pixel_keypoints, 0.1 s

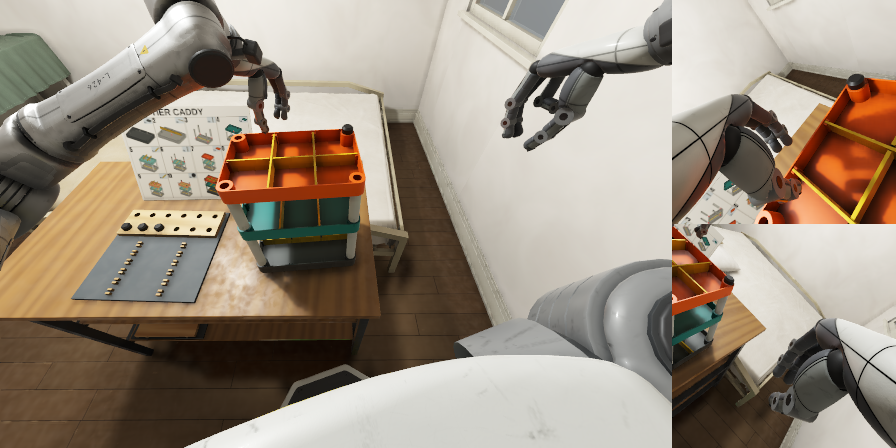R 291 -139 371, -1 61 79, -28 -76 59, 19, tips 16 33 134, 26 68 135, 6 68 136, -10 43 71. L -135 -224 514, 0 60 80, -36 75 -56, 44, tips 14 -21 134, 26 -81 135, 7 -81 135, -11 -43 71. Base. Head -17 52. Camera 626, 0 -62 -79

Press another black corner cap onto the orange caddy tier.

R750224499695376500676355500t500501500r500500500 L390252504401360498419336506t500500500i500500500m500500500r500500500 B500500500
